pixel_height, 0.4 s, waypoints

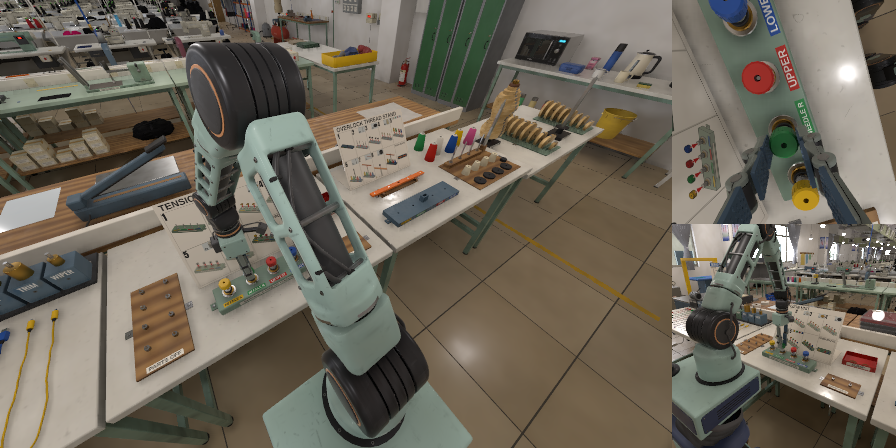R -275 624 416, 0 100 0, 48 0 -88, 31. Base. Camera 725, 0 71 70, 100 0 0

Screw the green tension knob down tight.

R246268103501557501515 B500500500
